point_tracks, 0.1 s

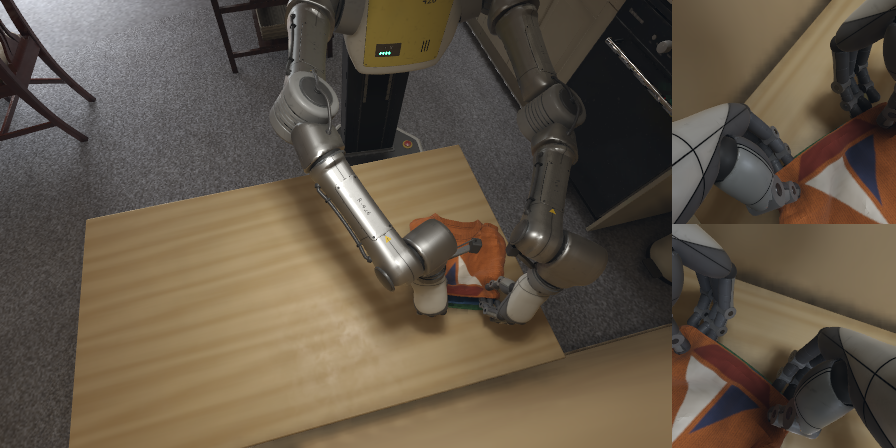R 221 150 818, 18 3 98, 5 100 -4, 15, tips 16 35 135, 25 66 135, 6 66 135, -12 66 131. L 349 161 814, -10 0 99, 23 -97 3, 15, tips 16 -35 135, 24 -66 135, 7 -66 135, -11 -66 131. Base. Camera 871, 0 -45 -89
0: (436.6, 298.0, 0.700)
1: (431.0, 281.0, 0.818)
2: (431.9, 296.1, 0.817)
3: (0.016, 0.035, 0.135)
4: (0.025, 0.066, 0.135)
5: (0.006, 0.066, 0.135)
6: (-0.012, 0.066, 0.131)
10: (520.3, 305.8, 0.695)
11: (489.3, 286.2, 0.814)
12: (486.0, 301.2, 0.813)
13: (0.016, -0.035, 0.135)
14: (0.024, -0.066, 0.135)
15: (0.007, -0.066, 0.135)
16: (-0.011, -0.066, 0.131)
base: (0.000, 0.000, 0.000)

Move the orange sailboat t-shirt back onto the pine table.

0: (436.5, 297.9, 0.699)
1: (430.9, 280.4, 0.818)
2: (431.9, 296.5, 0.817)
3: (0.016, 0.033, 0.135)
4: (0.025, 0.067, 0.135)
5: (0.006, 0.068, 0.135)
6: (-0.012, 0.068, 0.131)
10: (520.2, 305.7, 0.695)
11: (489.3, 285.7, 0.814)
12: (485.8, 301.6, 0.814)
13: (0.016, -0.033, 0.135)
14: (0.024, -0.068, 0.135)
15: (0.007, -0.068, 0.135)
16: (-0.011, -0.069, 0.131)
